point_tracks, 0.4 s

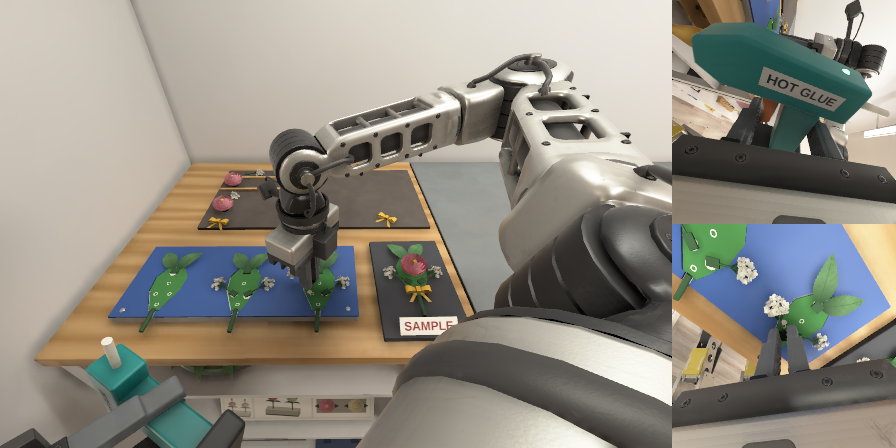R -44 88 457, 0 77 64, 52 -54 66, 9. L -151 175 259, 69 -32 65, 12 -84 -54, 53. Base. Head -46 40. Camera 1279, 0 -77 -64
0: (303.1, 219.7, 0.380)
1: (302.9, 282.5, 0.448)
2: (313.4, 270.6, 0.467)
10: (-24.8, 550.5, 0.181)
11: (164.9, 390.7, 0.239)
12: (179.8, 427.9, 0.278)
base: (0.000, 0.000, 0.000)
head: (-0.796, 0.700)

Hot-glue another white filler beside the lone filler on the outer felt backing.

0: (304.3, 235.4, 0.398)
1: (304.1, 292.8, 0.467)
2: (313.7, 281.3, 0.485)
10: (-25.4, 550.7, 0.180)
11: (164.8, 390.8, 0.239)
12: (179.6, 427.7, 0.278)
